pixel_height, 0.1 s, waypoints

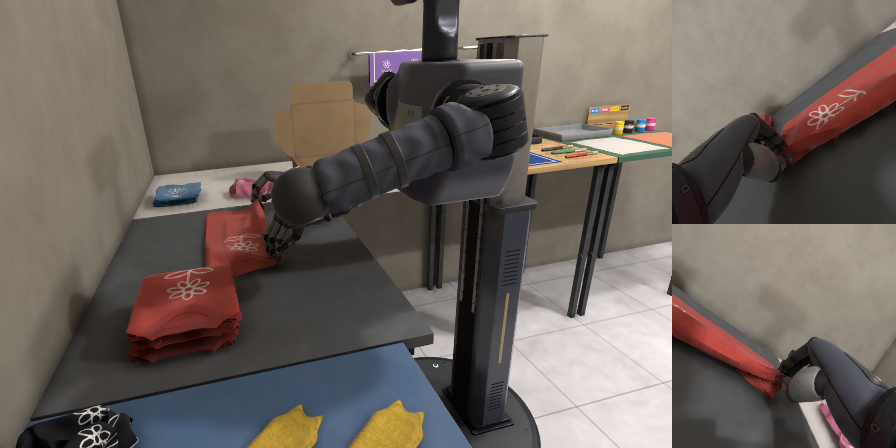R -263 421 1259, -70 69 -20, -67 -72 -18, 0, tips 19 49 121, 20 62 127, 4 51 123, -13 50 122, -28 52 109. L -158 423 898, -46 88 -12, 85 47 23, 0, tips 15 -44 122, 17 -59 125, 3 -57 125, -13 -52 121, -28 -54 109. Base. Camera 457, -2 38 93, 100 5 0

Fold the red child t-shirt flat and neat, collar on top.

R257200036500500500500t502528481i499471487m501493497r500501500l500500500 L276249034500500501500t506468481i502523490m502511494r500500500l500500500 B500500500
